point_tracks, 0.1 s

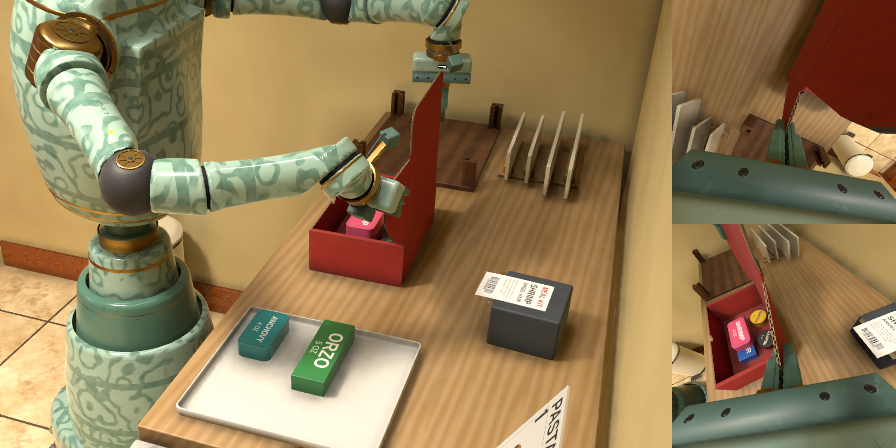R 93 -27 1390, 43 26 87, 82 28 -49, 2. L 204 -218 1665, -1 88 48, -100 -4 7, 2. Base. Camera 832, 2 -87 -49
0: (362.0, 185.2, 1.286)
1: (385.3, 204.9, 1.395)
2: (396.7, 208.5, 1.384)
10: (441.5, 54.9, 1.607)
11: (431.9, 113.3, 1.666)
12: (443.0, 113.7, 1.664)
base: (0.000, 0.000, 0.000)

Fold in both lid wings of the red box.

0: (349.6, 180.7, 1.300)
1: (381.9, 203.1, 1.402)
2: (391.0, 207.1, 1.390)
10: (436.8, 54.5, 1.606)
11: (427.4, 113.3, 1.663)
12: (437.3, 113.0, 1.665)
